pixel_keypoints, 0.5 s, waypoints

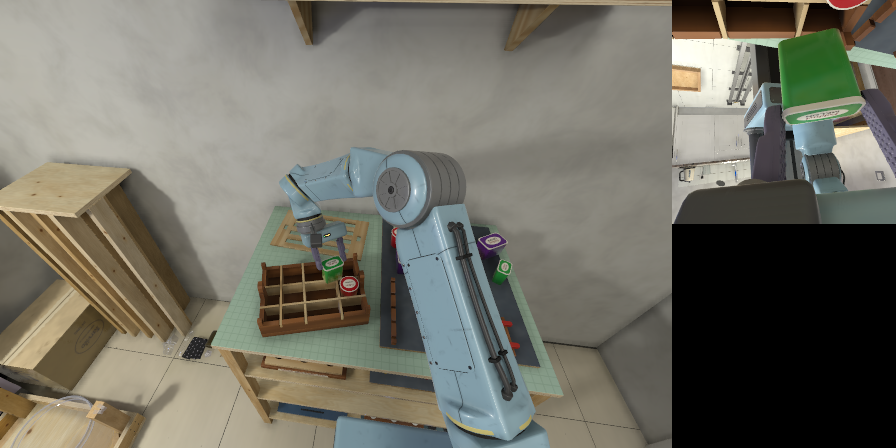R -36 97 699, 23 95 23, 90 -29 31, 52. Camera 739, 0 -73 -68

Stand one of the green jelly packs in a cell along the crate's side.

R437515482430590487457585465
